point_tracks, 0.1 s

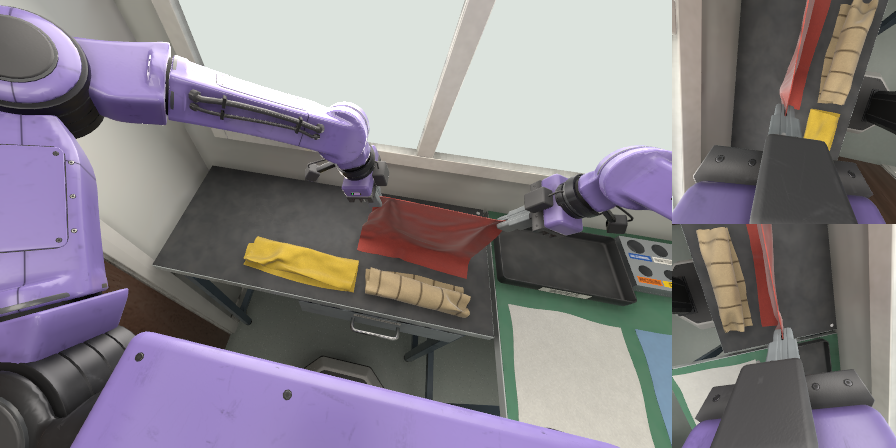R 348 0 566, -29 30 91, 22 -90 37, 2. L 84 -52 598, 36 42 83, -21 91 -36, 2. Base. Head 12 58. Camera 1478, 0 -53 -85
0: (568.0, 200.5, 0.457)
1: (506.0, 227.6, 0.561)
2: (505.9, 218.0, 0.570)
10: (357.8, 166.0, 0.498)
11: (373.1, 203.3, 0.594)
12: (374.7, 194.4, 0.602)
base: (0.000, 0.000, 0.000)
head: (0.211, 1.013)

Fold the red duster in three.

0: (556.4, 202.8, 0.483)
1: (499.6, 224.0, 0.592)
2: (500.0, 215.3, 0.598)
10: (358.3, 169.5, 0.524)
11: (373.1, 201.0, 0.625)
12: (374.6, 192.9, 0.630)
